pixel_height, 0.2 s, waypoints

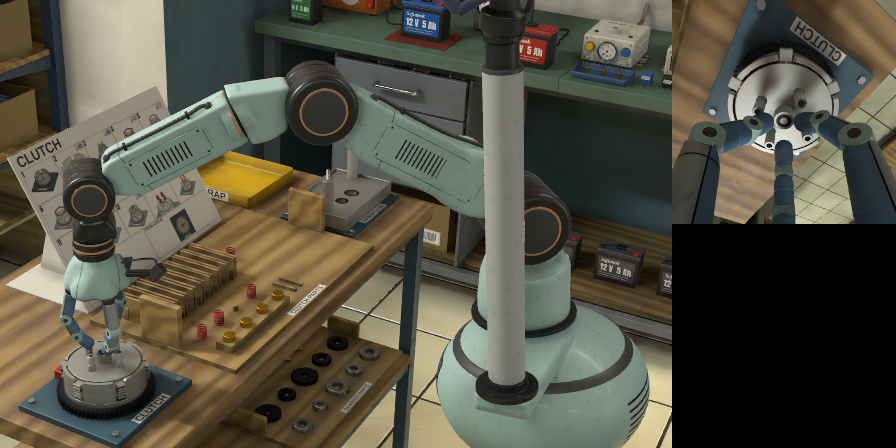R -328 940 1428, 1 100 0, -43 0 -90, 23, tips 0 -20 146, 17 10 147, -17 9 146. Base. Camera 1049, 1 46 89, 100 -3 0

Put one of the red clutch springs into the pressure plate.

R117313139500500500499t500500500i500500500m500500500 B500500500
